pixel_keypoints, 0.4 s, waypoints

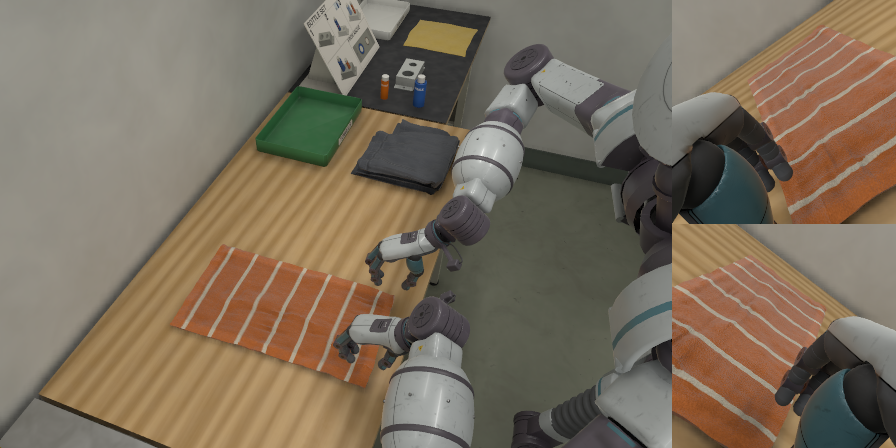R 135 134 1361, -8 70 71, -96 -24 12, 45, tips 21 25 153, 30 90 155, 6 91 154. L 69 281 1210, -7 68 73, 92 32 -22, 46, tips 21 -25 153, 30 -91 154, 6 -91 155. Base. Camera 1136, 0 -71 -70

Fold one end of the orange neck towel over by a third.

R557566533564617531536606531t500500500i500500500m500500500 L533674546542726543512708543t500500500i500500500m500499500 B500500500
